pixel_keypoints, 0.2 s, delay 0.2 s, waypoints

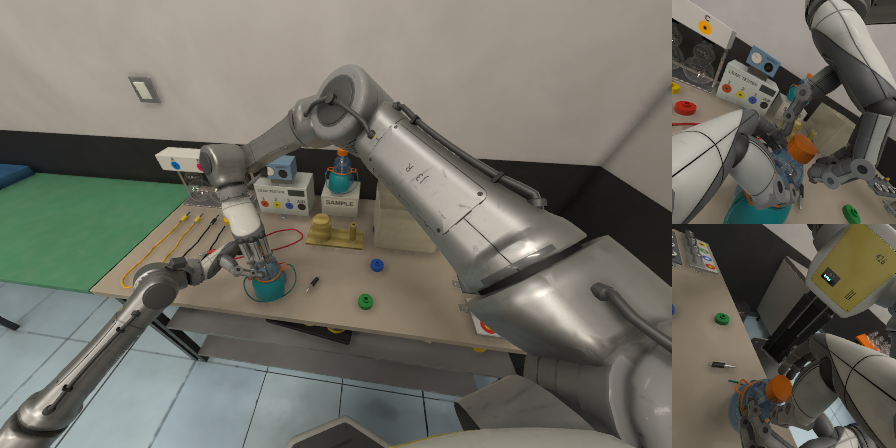R -195 71 580, -1 74 67, 48 60 -65, 48, tips 13 19 134, 25 82 135, 7 83 135, -11 83 132. L -197 105 612, 92 30 25, -2 67 -74, 52, tips 13 -15 134, 25 -81 135, 7 -86 135, -11 -82 132. Base. Head -18 42. Camera 608, 0 -74 -67

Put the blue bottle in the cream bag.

R412487500415530491434550509t500500500m500500500 L382538502425568510431544493t500464491i498518496m500511498r501506499 B500500500 E504499
